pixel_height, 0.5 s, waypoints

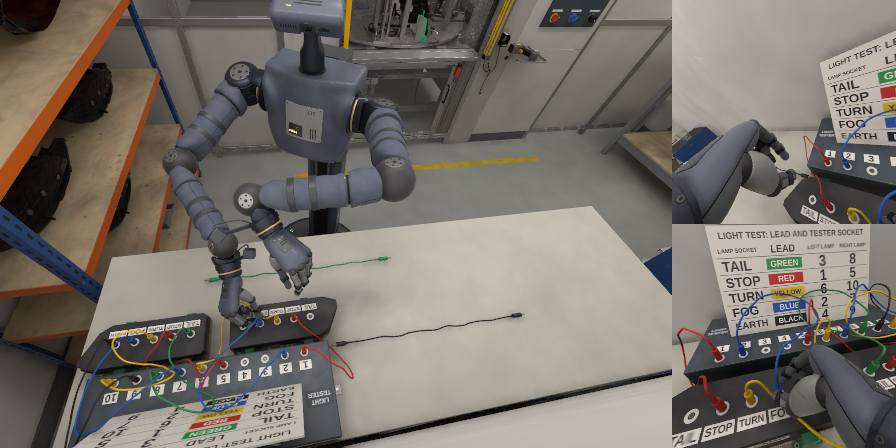R -165 810 285, 57 79 -22, -34 -1 -94, 1, tips 16 35 124, 18 59 125, 6 44 67, -10 41 61, -21 40 55. L -61 645 302, 13 95 -28, -74 28 61, 6, tips 15 -31 125, 15 -62 125, 7 -43 74, -10 -40 66, -21 -39 59. Base. Camera 908, 5 79 61, 100 -6 0

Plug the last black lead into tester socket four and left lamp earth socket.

R250312127500500501507t499495500i498504500m500500506r500500505l500499504 L292287264501501499501t500501500i500500500m500500499r500500500l500500500 B500500500
